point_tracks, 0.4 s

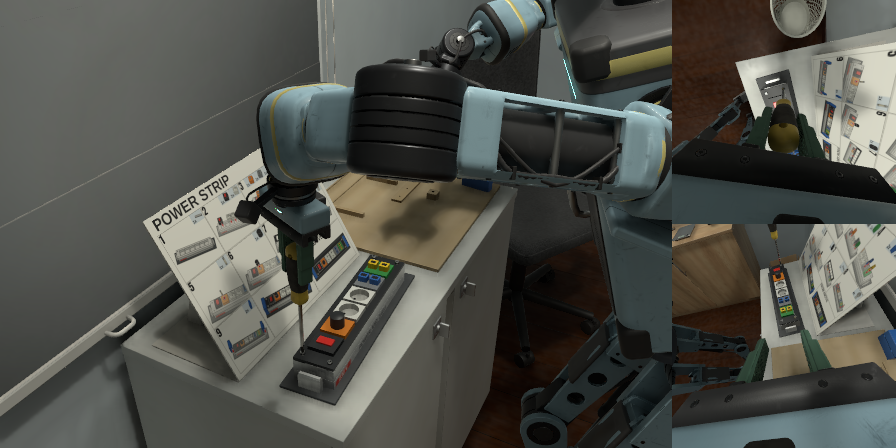R 173 -174 1275, -35 89 -28, -89 -22 41, 46. L -57 66 944, 1 86 51, -59 -40 70, 33. Base. Camera 753, -2 -86 -51
0: (440.5, 84.9, 1.309)
1: (437.9, 138.0, 1.261)
2: (406.7, 132.6, 1.288)
10: (292.3, 196.0, 0.883)
11: (286.1, 260.2, 0.962)
12: (306.0, 276.6, 0.925)
base: (0.000, 0.000, 0.000)

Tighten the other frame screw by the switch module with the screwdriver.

0: (440.5, 84.9, 1.308)
1: (437.9, 137.9, 1.261)
2: (406.6, 132.5, 1.288)
10: (292.2, 197.7, 0.883)
11: (297.8, 265.5, 0.953)
12: (293.9, 273.1, 0.936)
